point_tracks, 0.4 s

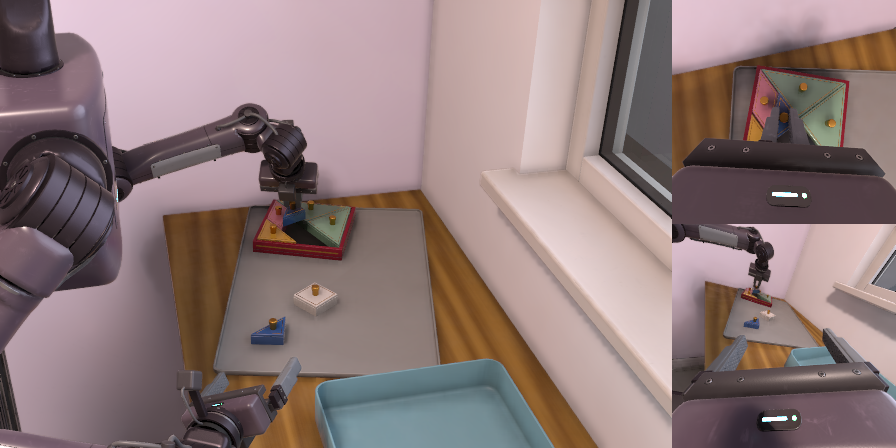R -111 211 1258, 30 -40 86, 87 -25 -42, 110. L -89 -48 1856, 3 46 89, 100 6 -7, 13. Base. Camera 959, 1 -87 -49
0: (220.2, 425.8, 1.155)
1: (217.1, 382.4, 1.286)
2: (295.3, 365.8, 1.231)
10: (286.9, 169.7, 1.750)
11: (299.7, 200.0, 1.855)
12: (283.6, 199.2, 1.857)
base: (0.000, 0.000, 0.000)

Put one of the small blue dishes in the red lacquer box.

0: (220.2, 425.9, 1.155)
1: (217.1, 382.4, 1.286)
2: (295.3, 365.8, 1.231)
10: (286.9, 171.2, 1.752)
11: (296.7, 201.3, 1.857)
12: (286.9, 200.7, 1.859)
